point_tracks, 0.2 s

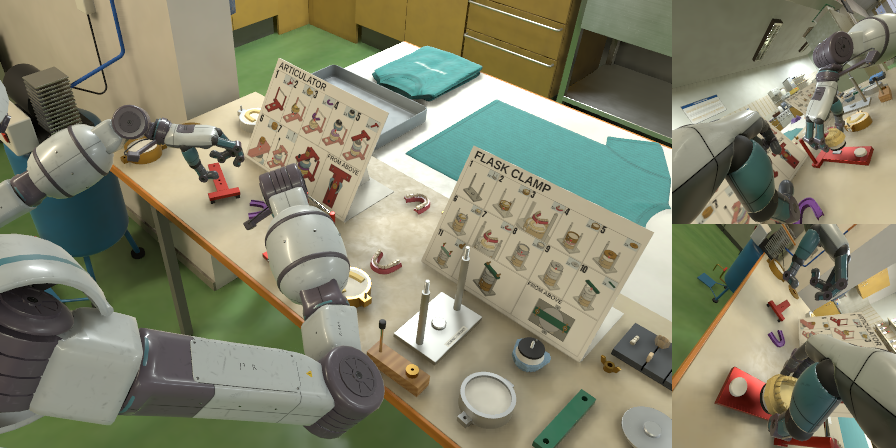R -100 7 1505, 33 62 72, -43 -58 69, 63, tips 21 15 153, 30 98 155, 5 99 154. L -264 -129 1550, 54 65 53, -84 41 35, 30, tips 24 -23 134, 24 -93 136, 8 -54 93. Base. Camera 1051, 0 -77 -64
0: (273.1, 193.4, 1.419)
1: (299.8, 236.5, 1.476)
2: (286.5, 216.0, 1.534)
3: (0.021, 0.015, 0.153)
4: (0.030, 0.098, 0.155)
5: (0.005, 0.099, 0.154)
10: (195.1, 134.9, 1.486)
11: (219.5, 174.7, 1.559)
12: (235.3, 165.8, 1.541)
13: (0.024, -0.023, 0.134)
14: (0.024, -0.093, 0.136)
15: (0.008, -0.054, 0.093)
base: (0.000, 0.000, 0.000)

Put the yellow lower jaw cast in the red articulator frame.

0: (274.9, 193.5, 1.423)
1: (299.9, 234.7, 1.486)
2: (289.0, 217.9, 1.533)
3: (0.022, 0.033, 0.151)
4: (0.029, 0.086, 0.153)
5: (0.006, 0.091, 0.153)
10: (195.0, 134.9, 1.486)
11: (219.3, 174.8, 1.559)
12: (235.4, 165.8, 1.542)
15: (0.009, -0.054, 0.093)
